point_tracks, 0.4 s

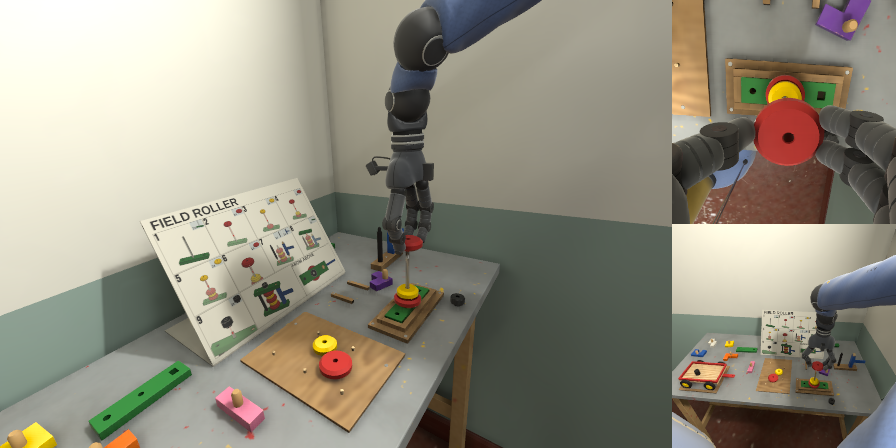R 145 28 642, 7 95 32, 60 -29 74, 49, tips 0 -34 176, 15 37 178, -15 38 178. Base. Camera 423, -7 -94 -32
0: (406.2, 178.7, 0.604)
1: (398.5, 242.5, 0.617)
2: (412.9, 231.5, 0.668)
3: (0.000, -0.034, 0.176)
4: (0.015, 0.037, 0.178)
5: (-0.015, 0.038, 0.178)
base: (0.000, 0.000, 0.000)

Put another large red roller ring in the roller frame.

0: (404.9, 182.9, 0.607)
1: (399.0, 245.1, 0.625)
2: (410.4, 236.3, 0.665)
3: (0.000, -0.014, 0.170)
4: (0.015, 0.019, 0.174)
5: (-0.015, 0.021, 0.174)
